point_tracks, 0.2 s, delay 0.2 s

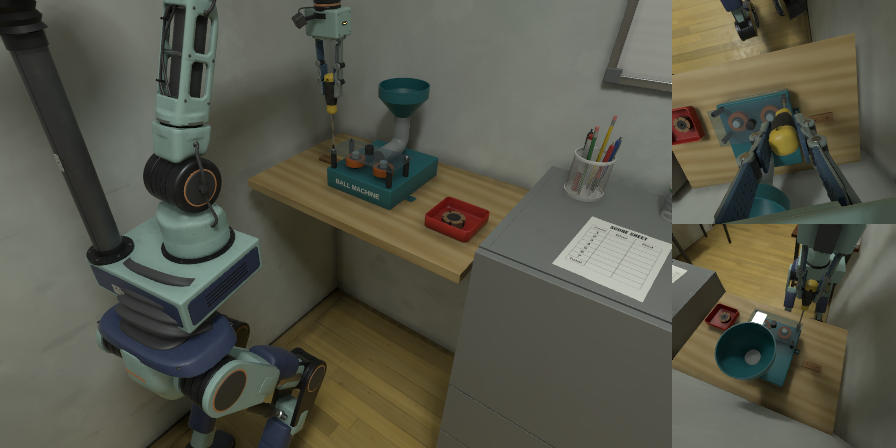R -13 -348 1102, 4 82 57, -80 -31 51, 32. Base. Camera 1425, -2 -82 -57
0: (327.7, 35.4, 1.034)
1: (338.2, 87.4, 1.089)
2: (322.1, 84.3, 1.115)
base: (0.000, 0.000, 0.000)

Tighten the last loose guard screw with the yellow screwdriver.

0: (328.1, 35.2, 1.036)
1: (336.4, 87.2, 1.091)
2: (324.4, 84.1, 1.116)
